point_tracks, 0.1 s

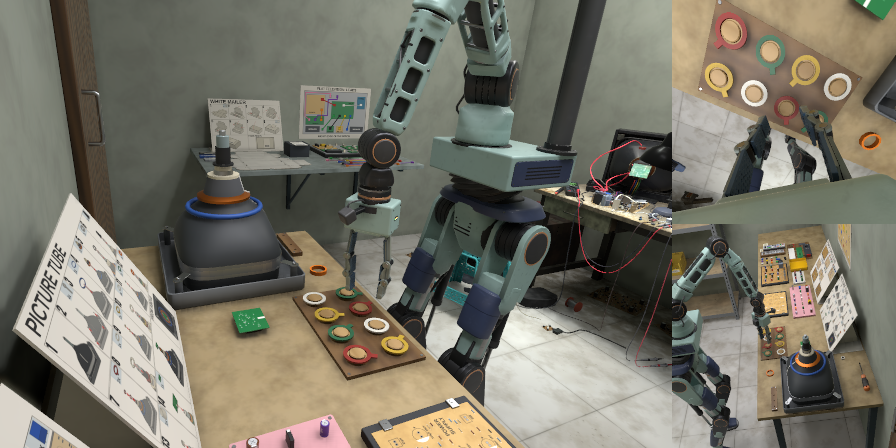R 62 123 882, -6 94 34, -91 -19 38, 55. Base. Camera 480, 6 -94 -34
0: (370.0, 228.1, 0.841)
1: (382.2, 286.9, 0.868)
2: (348.1, 277.9, 0.896)
base: (0.000, 0.000, 0.000)

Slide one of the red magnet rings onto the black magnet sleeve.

0: (367.1, 236.6, 0.848)
1: (379.2, 294.8, 0.874)
2: (345.7, 285.5, 0.903)
